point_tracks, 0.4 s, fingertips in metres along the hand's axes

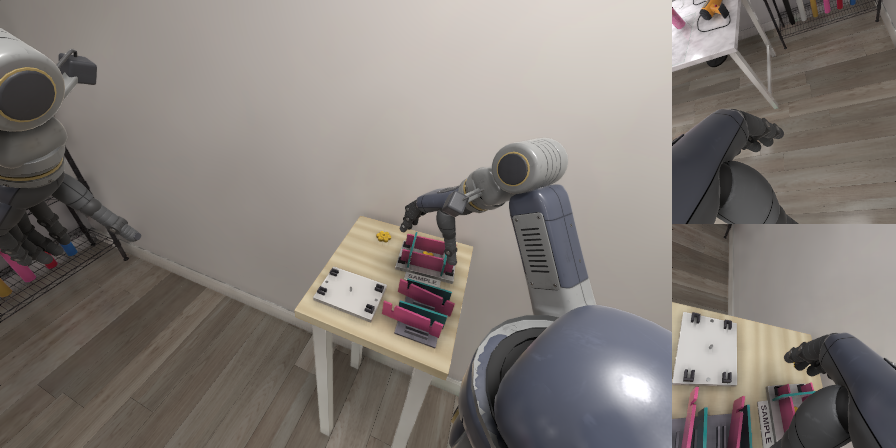R 177 34 611, 0 79 61, -57 -50 65, 96, tips 15 -12 123, 21 106 124, 4 106 125, -13 107 122, -28 104 102. L -322 18 419, 22 64 74, 97 -9 -21, 96, tips 15 12 123, 21 -106 124, 4 -106 125, -13 -107 122, -28 -104 102. Base. Camera 609, 0 -79 -62
0: (439.1, 187.2, 0.538)
1: (450.8, 257.8, 0.574)
2: (405.1, 225.2, 0.649)
3 thumb: (0.015, -0.012, 0.123)
4 index: (0.021, 0.106, 0.124)
5 middle: (0.004, 0.106, 0.125)
6 ring: (-0.013, 0.107, 0.122)
7 little: (-0.028, 0.104, 0.102)
10: (1.8, 167.0, 0.331)
11: (128.6, 232.9, 0.407)
12: (57.6, 240.3, 0.432)
13 thumb: (0.015, 0.012, 0.123)
14 index: (0.021, -0.106, 0.124)
15 middle: (0.004, -0.106, 0.125)
16 ring: (-0.013, -0.107, 0.122)
17 little: (-0.028, -0.104, 0.102)
base: (0.000, 0.000, 0.000)

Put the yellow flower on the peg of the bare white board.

0: (439.0, 187.2, 0.538)
1: (450.7, 257.7, 0.574)
2: (405.0, 225.2, 0.650)
10: (2.7, 167.0, 0.332)
11: (129.0, 232.7, 0.408)
12: (58.1, 240.1, 0.432)
base: (0.084, 0.081, -0.127)
